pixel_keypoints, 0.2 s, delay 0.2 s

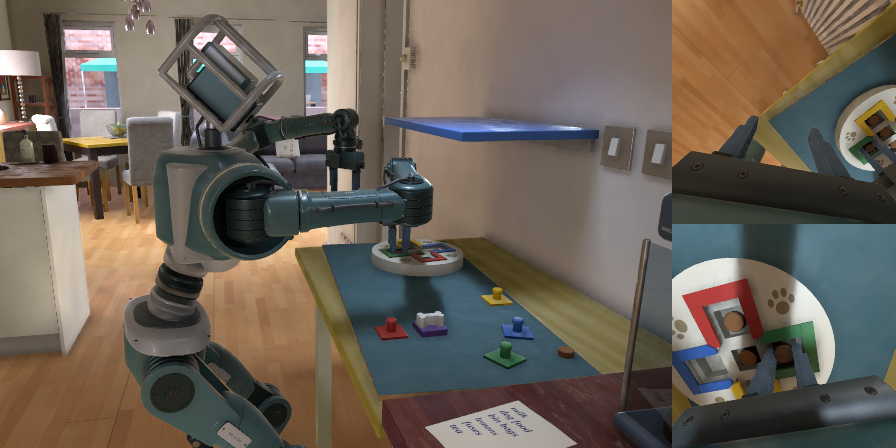R 163 67 1413, 0 97 25, -95 8 -31, 24. L 25 -91 1587, -1 97 24, 74 17 -65, 70. Base. Camera 459, 0 -97 -24

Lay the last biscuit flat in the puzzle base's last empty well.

R563470500572536502551539499 L508390500 B500500500
